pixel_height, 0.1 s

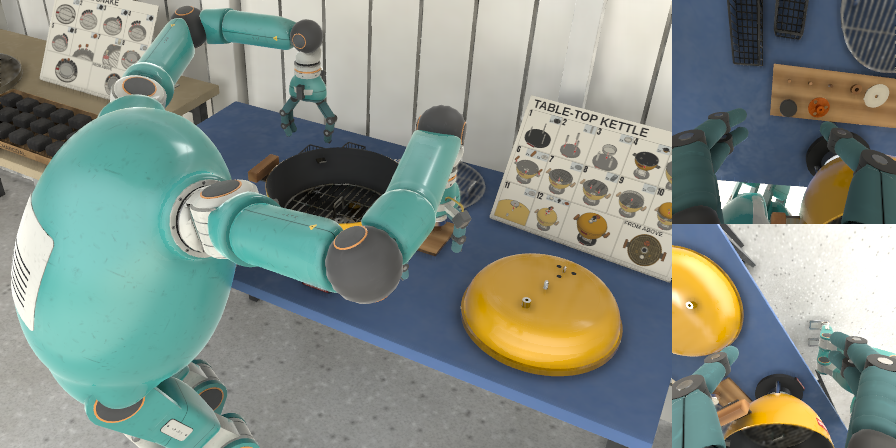R 150 733 962, -1 100 0, -85 -1 -53, 101, tips 0 -60 145, 12 58 147, -12 58 147. L -68 802 1536, 0 100 -1, 89 0 -45, 81, tips 0 49 145, 12 -49 146, -12 -48 147. Base. Camera 987, 0 57 82, 100 1 0

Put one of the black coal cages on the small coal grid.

R428255254500500500501t500500500i500501500m500501500 L304139142500500499501t500500500i500500500m500500500 B500500500
